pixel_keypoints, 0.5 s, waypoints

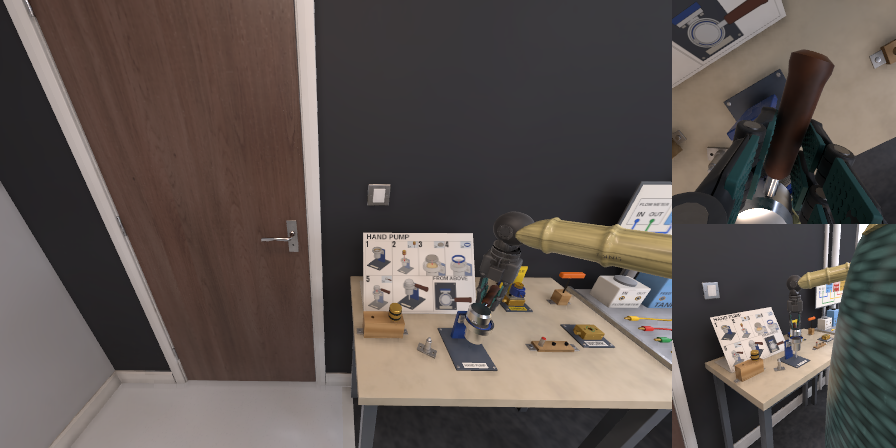R 451 221 702, 0 91 42, 68 31 -66, 24. Base. Camera 1483, 0 -91 -42

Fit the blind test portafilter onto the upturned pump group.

R662566528647613514655618537 B500500500
